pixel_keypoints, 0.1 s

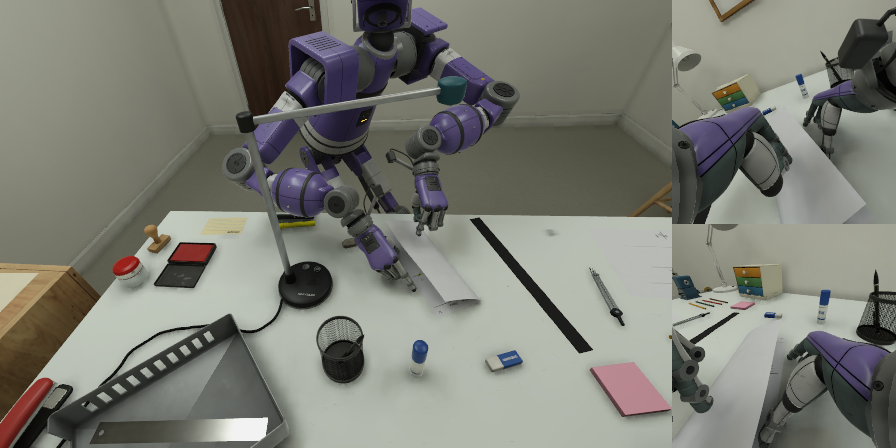R 165 108 754, 64 53 56, 15 62 -77, 76, tips 15 -17 121, 15 106 124, 7 43 74, -10 40 66. L 210 18 777, -8 89 45, -21 -46 86, 0, tips 21 -44 80, 18 -46 124, 6 -44 74, -10 -40 66. Camera 602, -8 -75 -66

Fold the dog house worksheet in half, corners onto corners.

R539528502561546498572586505t497500500i500500500m500500500r500500499 L592450516580513515583518516t500500500i500499500m500500501r500500500
